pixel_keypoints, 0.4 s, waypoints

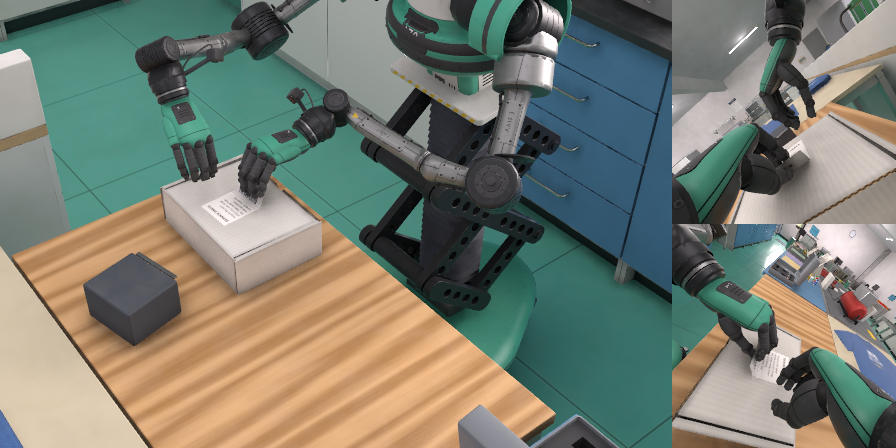R -245 -106 1727, 8 75 65, 46 55 -70, 20, tips 15 29 124, 21 64 126, 4 64 126, -12 64 122, -27 67 109. L -162 -69 1733, -42 85 32, 70 8 70, 0, tips 15 -42 124, 21 -53 125, 4 -52 124, -12 -50 121, -27 -52 109. Base. Camera 1144, 0 -77 -63

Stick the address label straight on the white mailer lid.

R375361487382433486390447488t500500501i500500500m500500499r500500500l500500500 L441361499418446499410443500t500491497i499506498m500503499r500501500l500500500 B500500500
